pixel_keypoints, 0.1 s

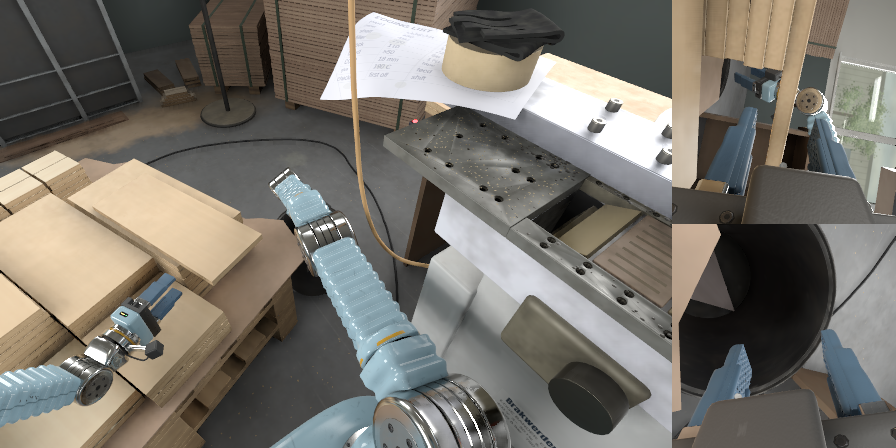R -87 -38 1135, 18 27 95, 19 -95 23, 60. L -367 141 804, 40 -63 66, 2 -72 -70, 44. Camera 871, 0 -69 -73

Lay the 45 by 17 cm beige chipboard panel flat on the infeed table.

R461462500 L300655521335575515343599516
